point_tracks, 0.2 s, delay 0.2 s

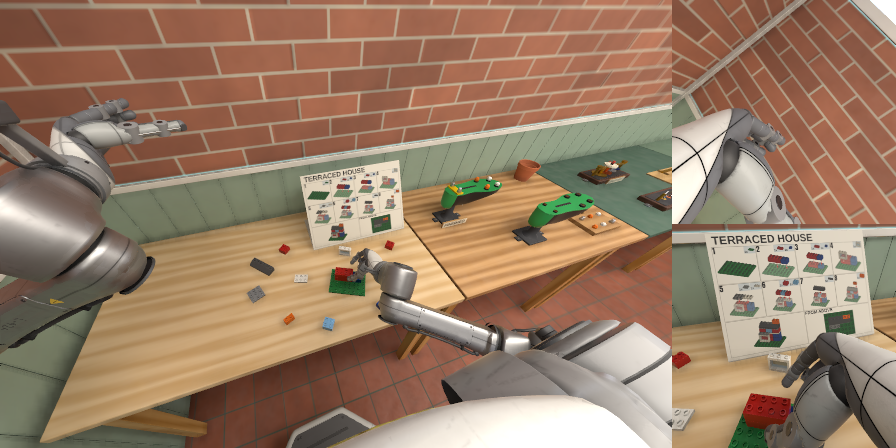R 53 155 764, -57 49 66, 23 -68 70, 32, tips 13 18 134, 16 84 135, 7 48 73, -11 44 66. L -300 -172 356, 41 -65 64, 91 29 -29, 104, tips 9 10 133, 25 -112 135, 6 -113 135, -11 -113 131. Camera 723, 0 -72 -69
0: (374.7, 254.6, 0.685)
1: (349.1, 274.8, 0.746)
2: (351.9, 262.4, 0.782)
3: (0.013, 0.018, 0.134)
4: (0.016, 0.084, 0.135)
5: (0.007, 0.048, 0.073)
6: (-0.011, 0.044, 0.066)
10: (54.4, 147.4, 0.279)
11: (173.6, 121.1, 0.338)
12: (121.5, 109.1, 0.374)
13: (0.009, 0.010, 0.133)
14: (0.025, -0.112, 0.135)
15: (0.006, -0.113, 0.135)
16: (-0.011, -0.113, 0.131)

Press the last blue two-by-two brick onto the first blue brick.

0: (395.6, 274.3, 0.627)
1: (366.2, 288.3, 0.706)
2: (374.2, 275.5, 0.739)
3: (0.012, 0.015, 0.134)
4: (0.016, 0.087, 0.135)
5: (0.007, 0.047, 0.080)
6: (-0.011, 0.044, 0.071)
10: (53.9, 147.8, 0.278)
11: (173.4, 121.4, 0.337)
12: (121.2, 109.2, 0.373)
